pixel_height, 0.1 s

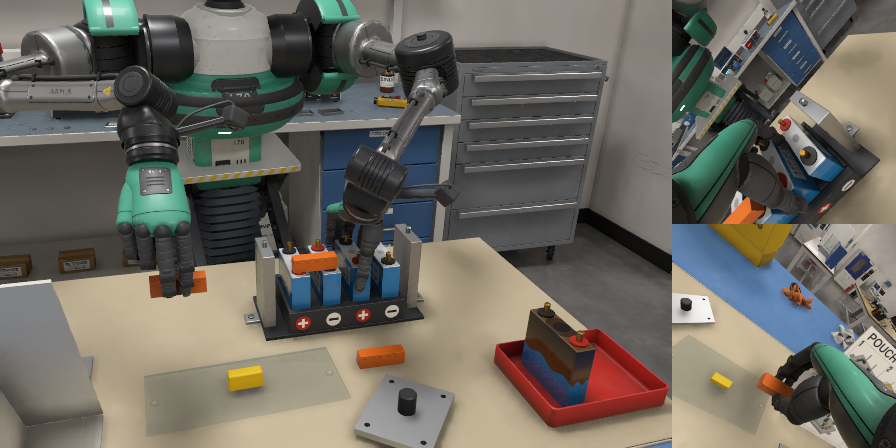R -178 348 629, 0 100 0, 27 0 -96, 12, tips 15 33 124, 24 59 126, 6 60 125, -10 43 55, -22 42 51. L 43 430 837, -10 99 6, 7 7 -99, 81, tips 15 2 125, 21 -81 128, 3 -108 125, -14 -105 122, -28 -95 107. Base. Camera 510, 1 40 92, 100 -2 0

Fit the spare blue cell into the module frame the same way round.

R175279162500500500488t503527489i497484494m500488494r500499500l500500500 L356268073499500500485t498466500i498502500m503530500r503518503l500499500 B500500500
